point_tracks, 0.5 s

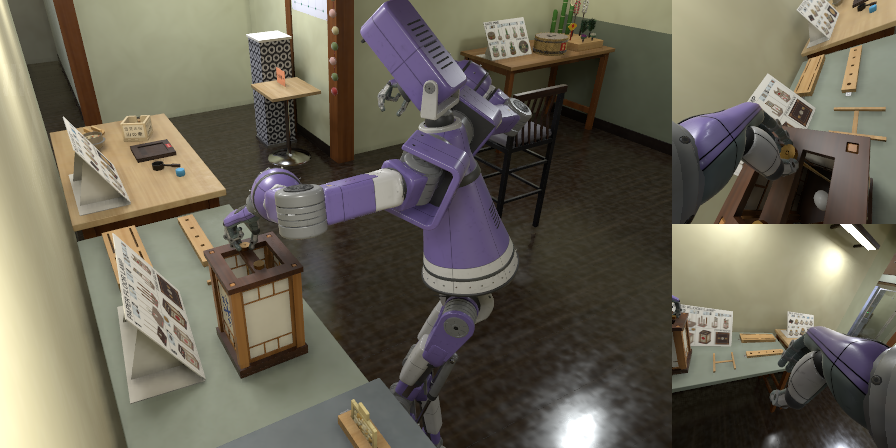R 183 -378 1825, -30 93 22, -95 -32 6, 38, tips 15 20 124, 23 73 126, 6 73 125, -10 40 66. L -243 56 1458, 2 86 51, 96 13 -25, 17, tips 20 -29 124, 25 -64 126, 5 -59 124, -10 -43 56. Base. Camera 1095, -2 -86 -51
0: (402.2, 73.0, 1.798)
1: (398.6, 111.5, 1.823)
2: (381.9, 106.1, 1.826)
3: (0.015, 0.020, 0.124)
4: (0.023, 0.073, 0.126)
5: (0.006, 0.073, 0.125)
6: (-0.010, 0.040, 0.066)
10: (238.5, 204.1, 1.397)
11: (249.8, 245.0, 1.453)
12: (236.8, 243.0, 1.463)
13: (0.020, -0.029, 0.124)
14: (0.025, -0.064, 0.126)
15: (0.005, -0.059, 0.124)
16: (-0.010, -0.043, 0.056)
base: (0.000, 0.000, 0.000)

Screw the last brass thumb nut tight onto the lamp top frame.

0: (402.2, 73.2, 1.799)
1: (398.8, 111.7, 1.824)
2: (382.0, 106.3, 1.827)
3: (0.014, 0.020, 0.125)
10: (239.7, 203.2, 1.399)
11: (250.0, 244.1, 1.455)
12: (238.9, 242.0, 1.465)
13: (0.010, -0.030, 0.123)
14: (0.025, -0.063, 0.126)
15: (0.005, -0.057, 0.124)
16: (-0.010, -0.043, 0.055)
